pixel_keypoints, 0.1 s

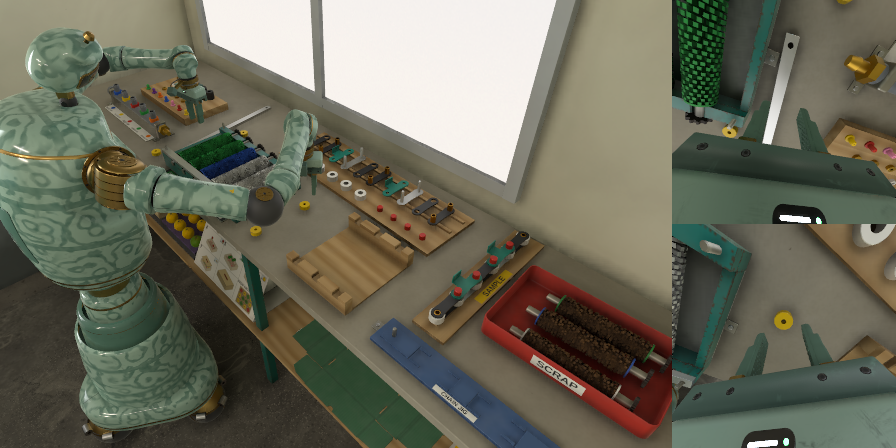R -95 -100 1366, 0 77 64, 100 3 -3, 48. L -497 -381 1660, 1 76 65, -78 -40 48, 39. Base. Camera 888, -2 -75 -66

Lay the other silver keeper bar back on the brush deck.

R465396500 L357292505 B500500500
